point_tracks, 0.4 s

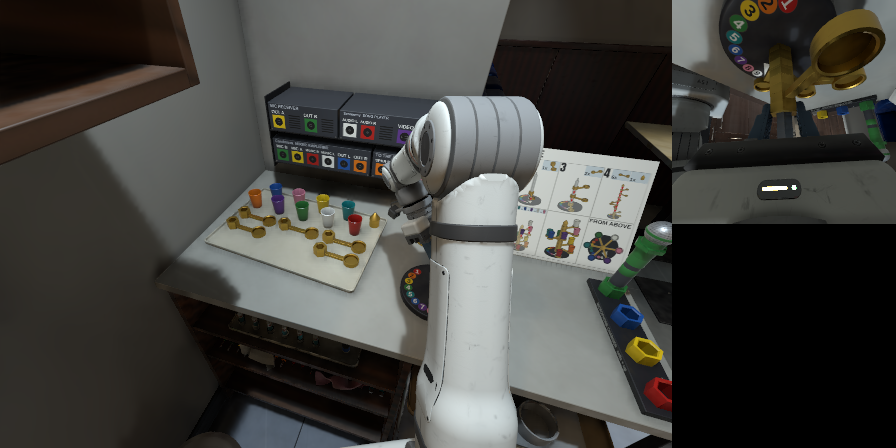R 249 84 692, 46 88 7, 73 -43 52, 33. Base. Head -6 39. Camera 621, 0 -77 -63
0: (420.5, 213.2, 0.683)
1: (437.3, 265.4, 0.678)
2: (450.0, 254.0, 0.706)
base: (0.000, 0.000, 0.000)
head: (-0.108, 0.685)

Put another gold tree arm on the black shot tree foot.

0: (420.5, 213.3, 0.683)
1: (435.9, 266.7, 0.675)
2: (451.2, 252.9, 0.709)
